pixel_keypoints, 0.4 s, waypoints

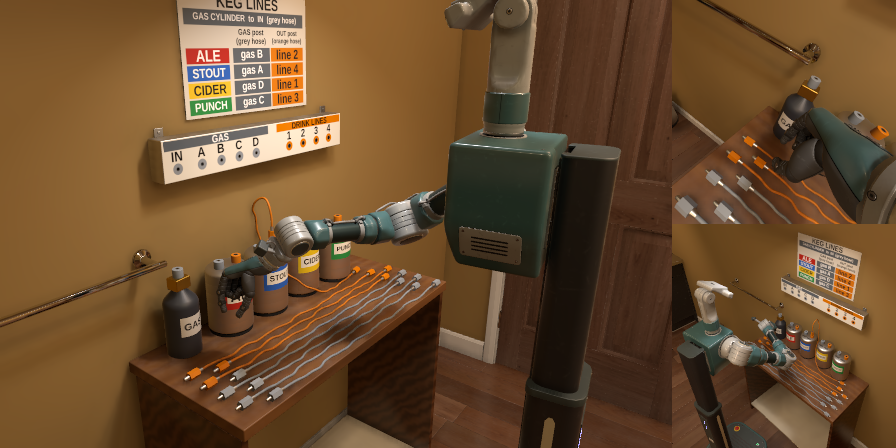R -235 194 1216, -21 97 8, -91 -23 34, 13, tips 15 28 124, 15 67 125, 7 43 74, -10 41 66, -21 39 60. Base. Camera 727, 1 -95 -32

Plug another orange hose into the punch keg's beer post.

R383618528368696492361692496t500500500i499500500m500500500r500500500l500500500
